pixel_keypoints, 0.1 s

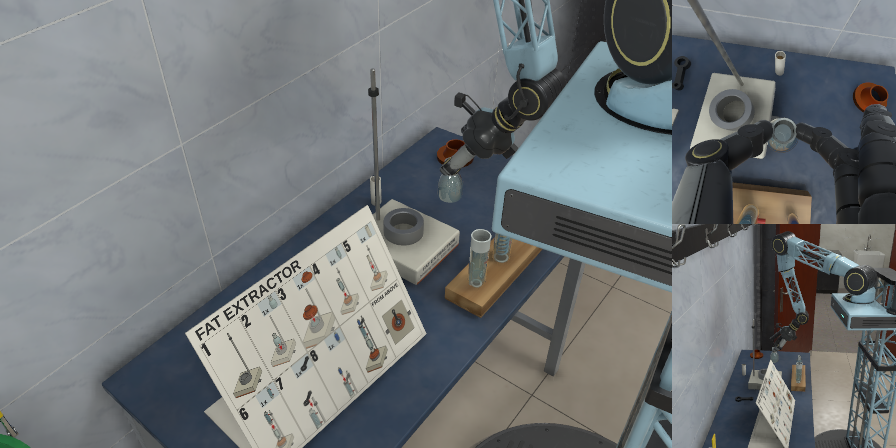R 261 -137 1411, -41 38 83, 60 -57 56, 22, tips 0 -24 175, 30 103 173, 0 22 177, -30 103 173. Camera 1033, -7 -76 -65

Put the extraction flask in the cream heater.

R631370489595419490601408485t500525489i500506496m500461480r500506496
